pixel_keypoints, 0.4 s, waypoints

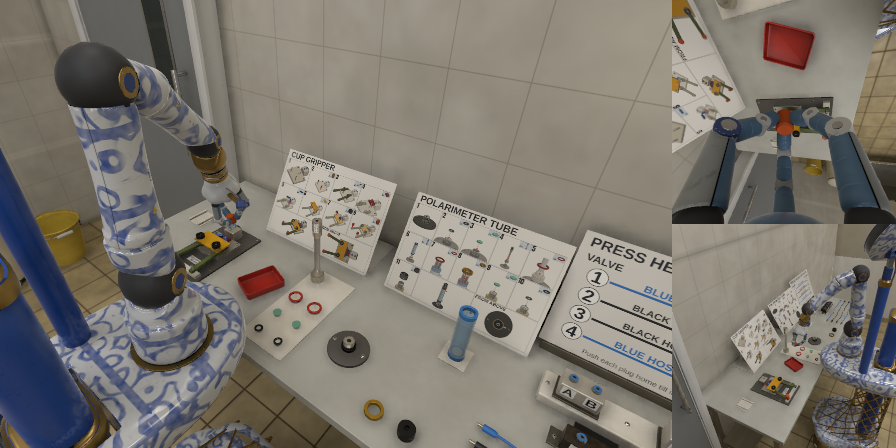R -280 -20 1048, 3 64 77, -97 20 -13, 15, tips 0 -15 145, 14 8 145, -13 8 145. Base. Camera 1631, 2 -82 -57

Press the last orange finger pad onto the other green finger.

R356469575367512567360514566t500520489i475485481m523486485 B500500500
